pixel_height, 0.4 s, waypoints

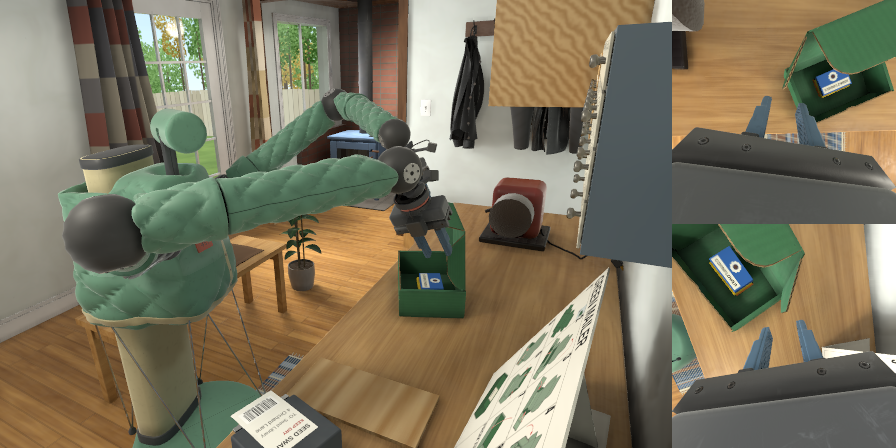R 200 375 855, 43 88 19, 83 -30 -47, 35. L 235 374 1178, 38 88 -27, -66 5 -75, 35. Base. Camera 570, -1 34 94, 100 4 0

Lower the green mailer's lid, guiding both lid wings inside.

R445240212525539516503 L432198211501514502503 B500500500
